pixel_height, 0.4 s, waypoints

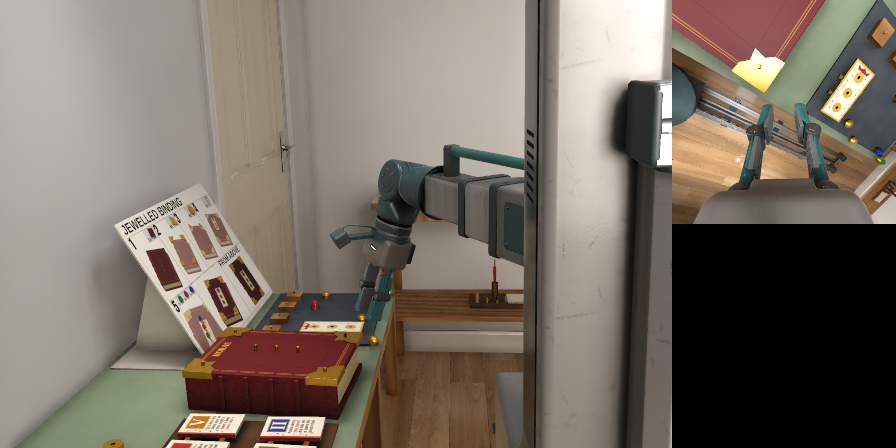R 36 412 1152, -30 95 5, -42 -18 89, 28. Camera 510, -1 22 98, 100 5 0

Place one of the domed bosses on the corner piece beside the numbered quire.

R381311069481560514500
